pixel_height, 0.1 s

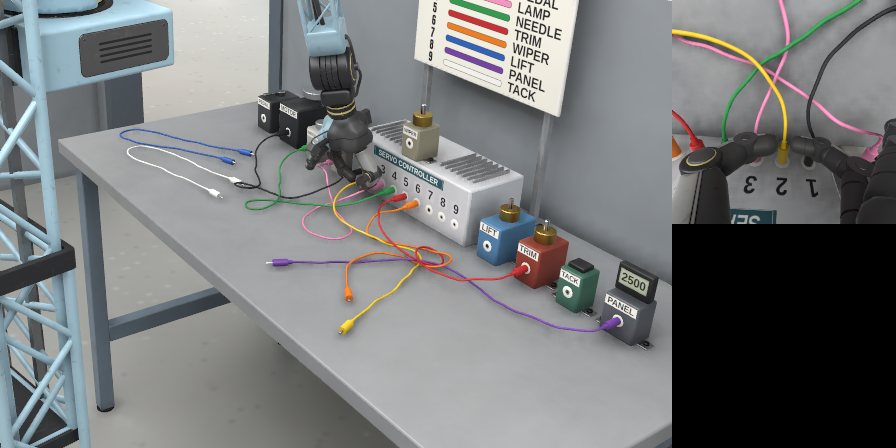R 82 829 1843, 23 96 17, -62 1 79, 13, tips 0 -20 157, 30 125 157, 0 17 160, -30 124 157. Camera 866, 2 45 89, 100 -4 0

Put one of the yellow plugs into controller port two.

R356182035500500500501t500500501i500500500m500501500r500500500
